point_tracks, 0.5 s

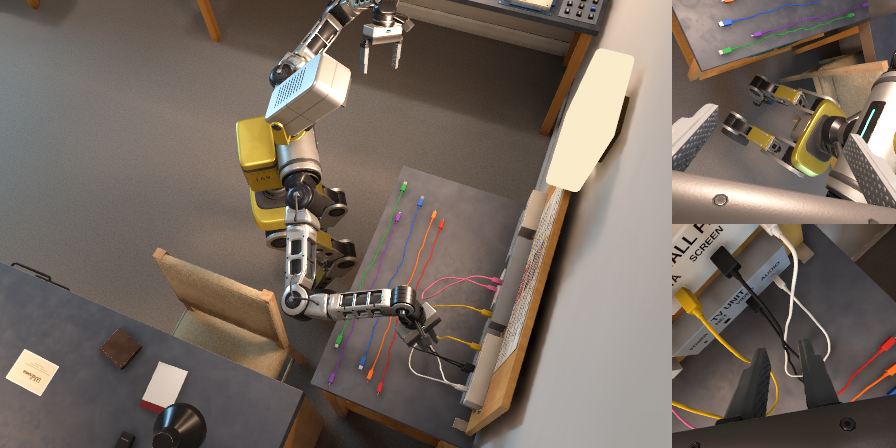R 254 325 1570, 41 64 65, -78 61 -11, 26. L 130 -470 1717, -5 86 51, -80 26 -53, 110. Base. Camera 1823, -8 -43 -90
0: (413.9, 318.6, 1.492)
1: (434.5, 336.8, 1.572)
2: (421.7, 347.5, 1.567)
10: (382.5, 23.6, 1.656)
11: (361.6, 68.0, 1.683)
12: (394.9, 62.8, 1.752)
base: (0.000, 0.000, 0.000)

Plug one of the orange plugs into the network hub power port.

0: (387.7, 335.7, 1.583)
1: (399.4, 361.6, 1.657)
2: (383.5, 362.0, 1.664)
10: (382.5, 23.7, 1.656)
11: (361.7, 68.0, 1.683)
12: (395.0, 62.8, 1.752)
